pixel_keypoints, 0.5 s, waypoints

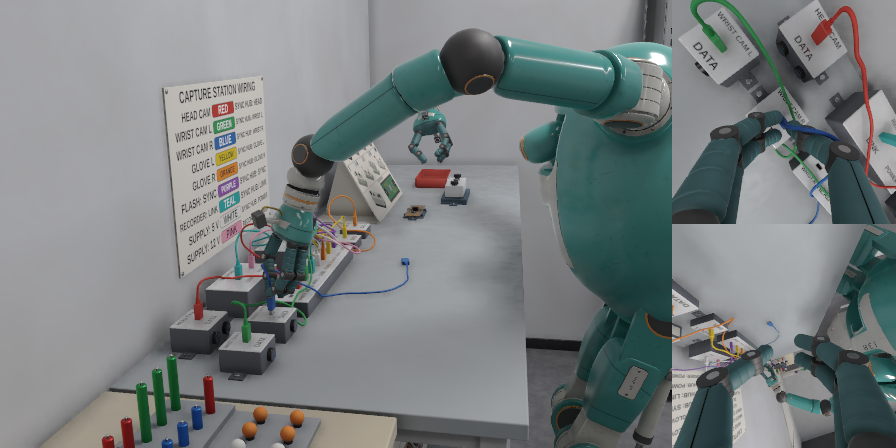R 245 -174 1819, -3 83 -56, 92 -20 -34, 23, tips 0 -21 145, 12 19 147, -12 19 147. L -106 108 1209, -29 94 19, -57 -33 75, 3, tips 0 11 145, 12 -10 146, -12 -10 146. Base. Camera 1275, -3 -97 -24

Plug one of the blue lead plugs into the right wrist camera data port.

R590346500587400499599395501t500501499i500500500m500500500 L457499501434593501441601501t500500500i500500499m500500499 B500500500
